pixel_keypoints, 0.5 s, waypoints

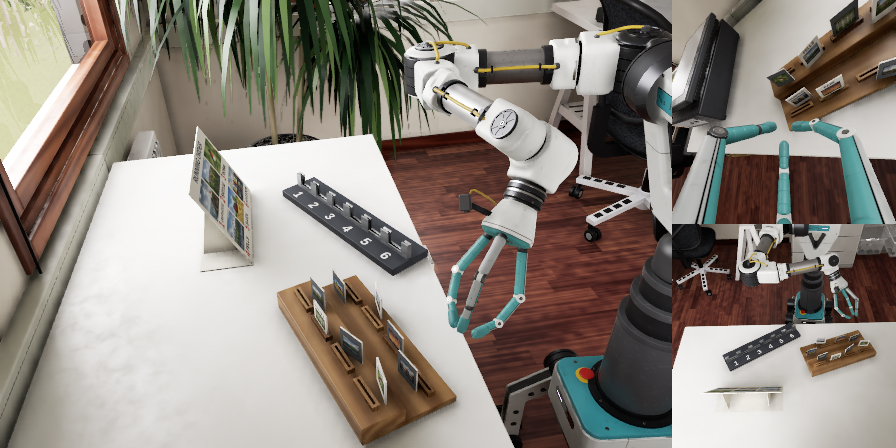R 198 155 862, -42 91 -2, 37 19 91, 26, tips 0 -19 200, 17 10 199, -17 10 199. Camera 744, -5 -82 -57

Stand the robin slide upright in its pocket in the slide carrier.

R592554471571675477596674463t500500500i500500500m500500500
